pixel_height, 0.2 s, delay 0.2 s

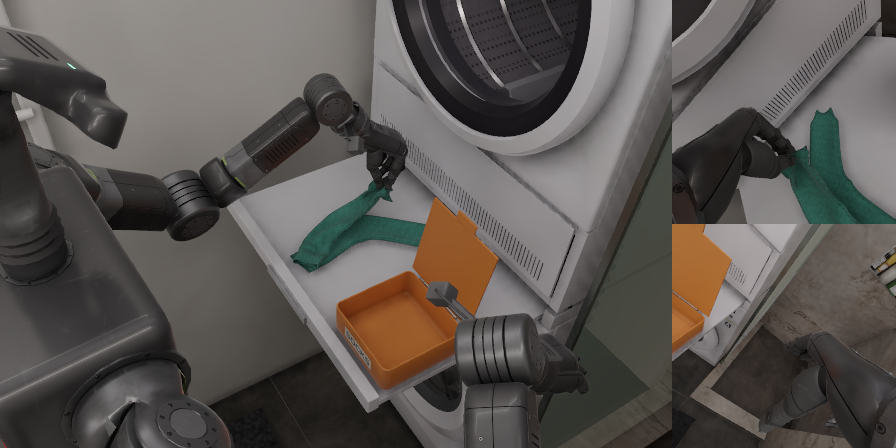R 240 733 445, 0 100 0, 82 0 57, 96, tips 15 -12 123, 21 106 124, 4 106 125, -13 107 122, -28 104 102. L 101 827 957, 2 100 0, -96 2 -26, 0, tips 15 -38 125, 22 -51 126, 7 -50 126, -13 -47 121, -28 -49 109. Base. Camera 932, 1 70 71, 100 -1 0

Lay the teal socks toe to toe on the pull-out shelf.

R520393199 L407206081503526484501t505461479i497524488m498510494r500500500l501499500 B500500500
